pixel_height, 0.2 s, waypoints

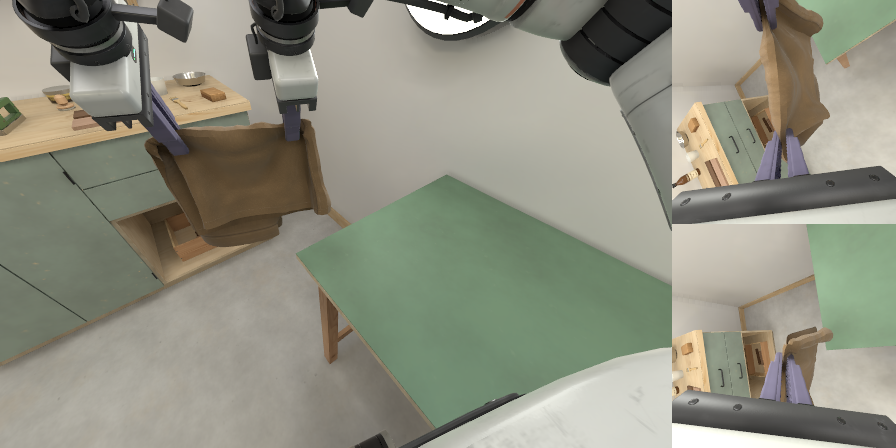R -80 171 430, -14 85 51, 24 53 -81, 8. L -258 172 378, -15 85 51, 24 53 -82, 10. Base. Head -20 43. Camera 481, 0 68 73, 100 0 0

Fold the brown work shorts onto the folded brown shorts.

R291129310500500500498 L177141311500500500497 B500500519
